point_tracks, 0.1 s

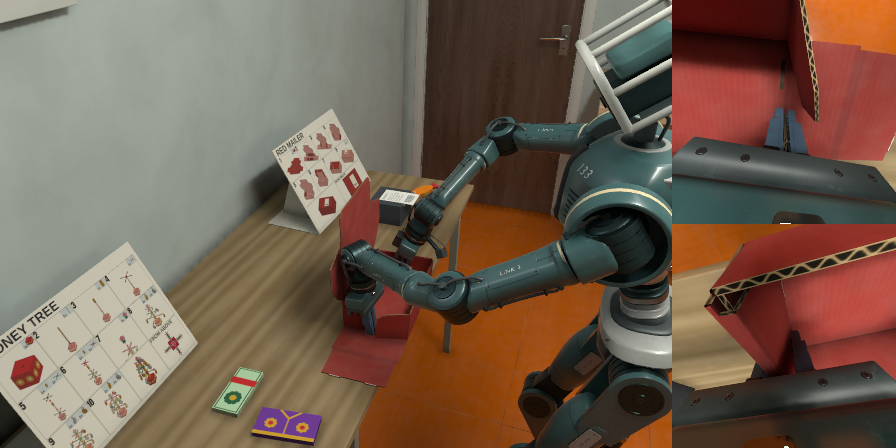R 165 127 1690, -35 74 57, -35 46 -82, 21. L 86 257 1501, 18 89 43, -48 46 -75, 4. Base. Camera 1763, -3 -87 -49
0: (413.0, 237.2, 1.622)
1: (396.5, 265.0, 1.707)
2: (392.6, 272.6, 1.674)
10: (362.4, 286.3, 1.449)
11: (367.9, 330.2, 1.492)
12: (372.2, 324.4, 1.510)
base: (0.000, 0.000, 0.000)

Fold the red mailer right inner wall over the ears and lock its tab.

0: (412.1, 236.9, 1.628)
1: (395.3, 266.3, 1.706)
2: (393.3, 270.1, 1.690)
10: (363.5, 294.3, 1.458)
11: (370.3, 338.2, 1.497)
12: (374.0, 333.5, 1.512)
